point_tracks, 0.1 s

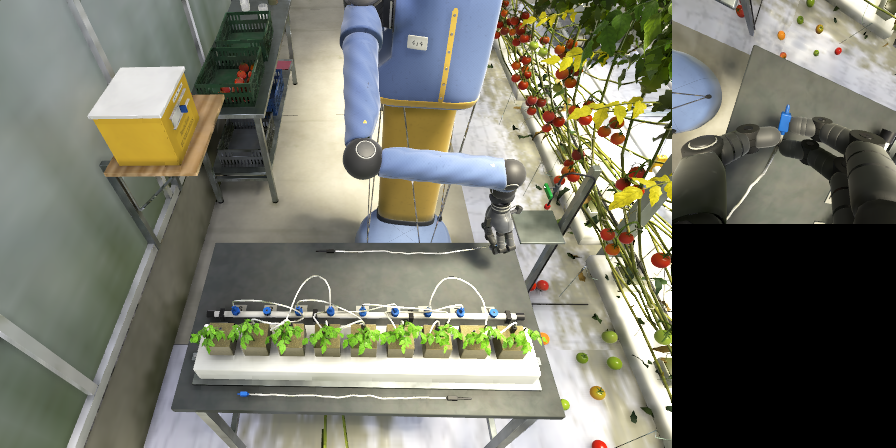R 559 80 1470, 15 74 66, 27 61 -75, 3, tips 0 -16 159, 15 14 160, -15 5 160. Base. Camera 2056, -4 -64 -77
0: (497.5, 220.6, 1.391)
1: (492.3, 243.8, 1.479)
2: (495.8, 247.9, 1.462)
3: (0.000, -0.016, 0.159)
4: (0.015, 0.014, 0.160)
5: (-0.015, 0.005, 0.160)
base: (0.000, 0.000, 0.000)

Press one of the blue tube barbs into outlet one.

0: (495.0, 220.4, 1.379)
1: (493.0, 245.3, 1.460)
2: (496.9, 248.5, 1.444)
3: (0.000, -0.010, 0.156)
4: (0.015, 0.009, 0.158)
5: (-0.015, 0.001, 0.158)
